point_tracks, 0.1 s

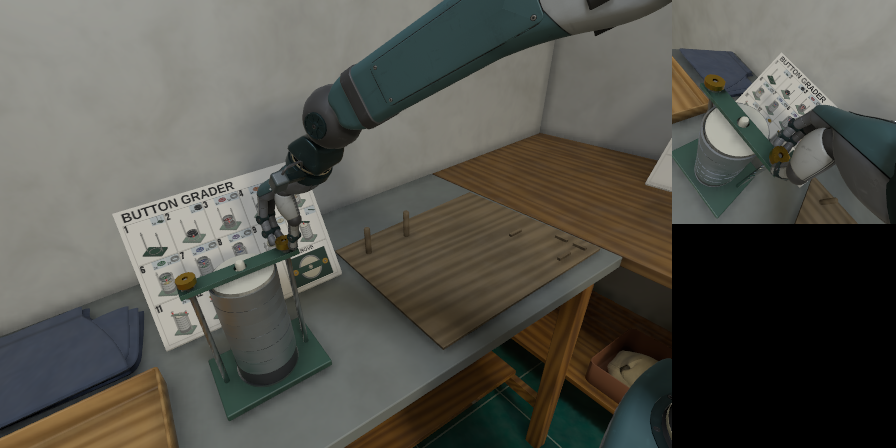R -87 26 614, 3 90 44, -70 -30 65, 20, tips 9 29 124, 25 63 125, 6 66 125. Base. Camera 586, -11 -85 -51
0: (274.6, 168.2, 0.561)
1: (289.4, 242.8, 0.601)
2: (274.5, 234.7, 0.627)
3: (0.009, 0.029, 0.124)
4: (0.025, 0.063, 0.125)
5: (0.006, 0.066, 0.125)
base: (0.000, 0.000, 0.000)

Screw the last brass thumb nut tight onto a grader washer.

0: (278.5, 167.2, 0.564)
1: (286.8, 240.8, 0.607)
2: (278.2, 235.3, 0.624)
3: (0.020, 0.059, 0.113)
4: (0.022, 0.051, 0.121)
5: (0.005, 0.050, 0.119)
